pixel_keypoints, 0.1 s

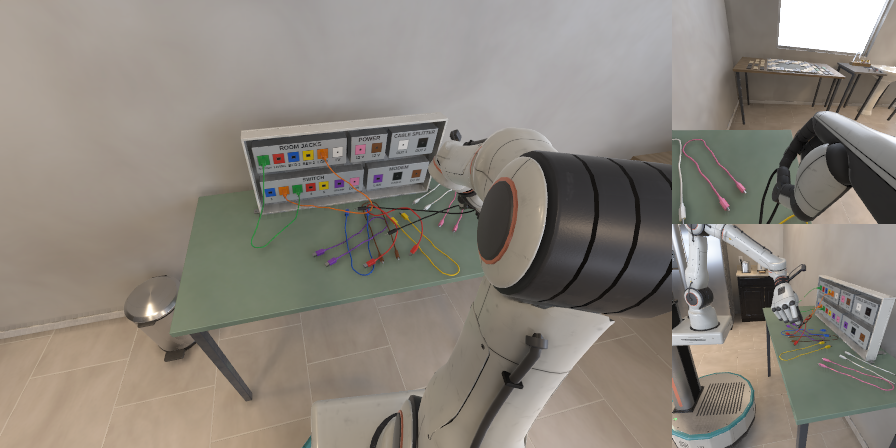R 403 -44 807, 9 32 94, 98 13 -14, 0, tips 25 57 155, 27 74 157, 9 64 89, -14 61 79, -31 59 72. Base. Camera 731, 0 -72 -70

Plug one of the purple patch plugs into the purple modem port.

R657450500635475500642477500t504527483i506475481m500499501r499500500l501500500
